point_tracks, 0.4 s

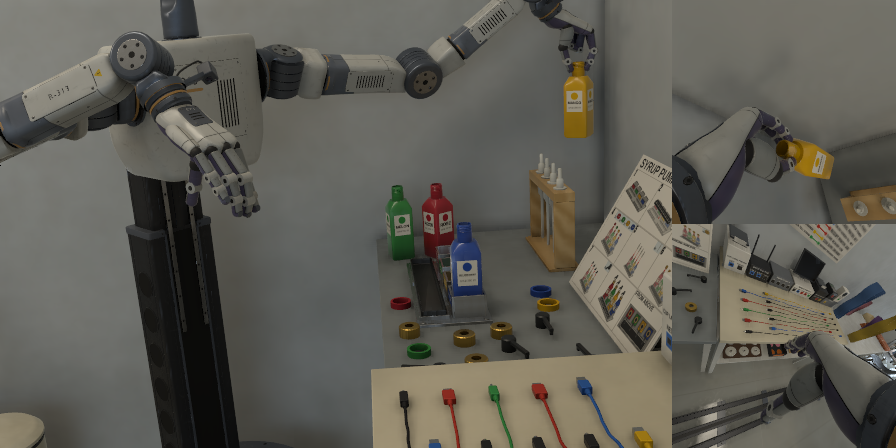R -160 -31 1077, 9 96 26, 79 10 -61, 96, tips 15 -12 123, 21 106 124, 4 106 125, -13 107 122, -28 104 102. L 575 -375 1846, 12 95 27, -98 16 -13, 21, tips 15 -28 124, 24 -63 125, 6 -64 125, -10 -43 56, -22 -42 51. Base. Camera 587, -9 -96 -26
0: (208.3, 114.0, 1.046)
1: (191.3, 197.3, 1.113)
2: (249.5, 203.9, 1.042)
3: (0.015, -0.012, 0.123)
4: (0.021, 0.106, 0.124)
5: (0.004, 0.106, 0.125)
6: (-0.013, 0.107, 0.122)
7: (-0.028, 0.104, 0.102)
10: (575.3, 12.8, 1.814)
11: (569.3, 65.9, 1.844)
12: (585.3, 63.6, 1.849)
13: (0.015, -0.028, 0.124)
14: (0.024, -0.063, 0.125)
15: (0.006, -0.064, 0.125)
16: (-0.010, -0.043, 0.056)
17: (-0.022, -0.042, 0.051)
base: (0.000, 0.000, 0.000)

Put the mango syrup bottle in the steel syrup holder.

0: (207.8, 113.9, 1.046)
1: (190.9, 197.2, 1.113)
2: (249.1, 203.7, 1.042)
10: (561.1, 7.2, 1.767)
11: (557.8, 61.3, 1.799)
12: (569.4, 60.0, 1.796)
13: (0.017, -0.045, 0.119)
14: (0.023, -0.054, 0.122)
15: (0.005, -0.057, 0.122)
17: (-0.021, -0.042, 0.051)
